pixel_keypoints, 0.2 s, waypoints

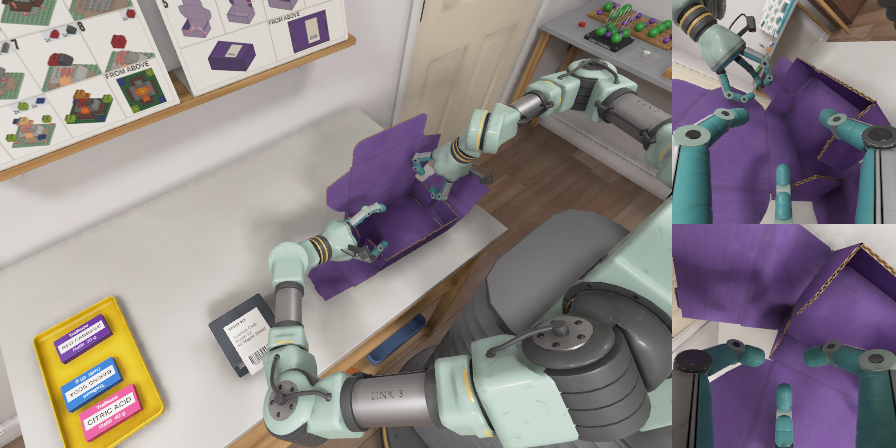R 241 -113 973, -23 30 93, -83 44 -35, 44, tips 0 -30 132, 26 15 132, -26 15 133. L 88 2 895, 76 -32 56, 42 90 -5, 86, tips 0 51 146, 45 -25 147, -43 -26 147. Base. Camera 1624, 2 -59 -80

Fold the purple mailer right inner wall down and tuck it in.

R617401501603424502582441499t500499500i500500500m500500500 L497532509547537508526473508t500507500i500500500m492503500 B500500500
